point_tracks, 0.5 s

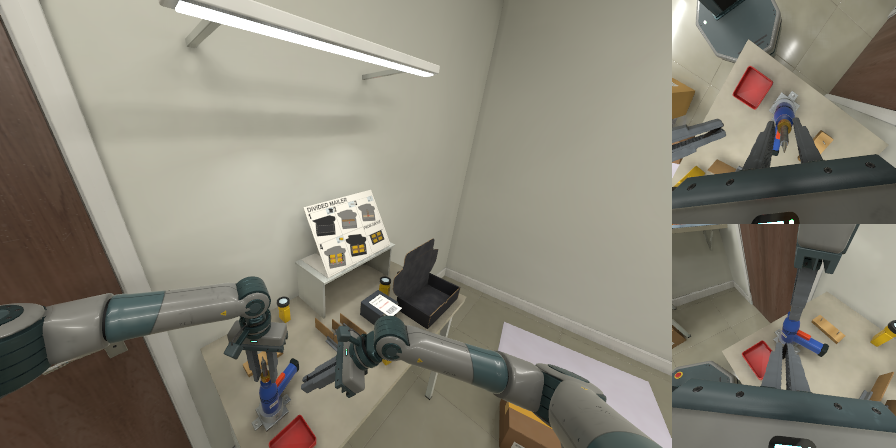R -70 404 584, -73 60 31, 7 -39 92, 7. L -185 398 609, 0 92 39, -100 -3 7, 34. Base. Camera 1566, 0 -92 -39
0: (342.5, 362.9, 0.547)
1: (306.2, 388.2, 0.572)
2: (308.2, 377.1, 0.597)
10: (258.8, 341.3, 0.562)
11: (254.8, 373.4, 0.610)
12: (274.7, 374.9, 0.607)
base: (0.000, 0.000, 0.000)

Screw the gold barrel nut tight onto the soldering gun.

0: (342.6, 362.9, 0.547)
1: (306.6, 386.6, 0.575)
2: (308.0, 378.5, 0.594)
10: (258.8, 341.0, 0.562)
11: (257.6, 383.4, 0.587)
12: (271.2, 365.0, 0.631)
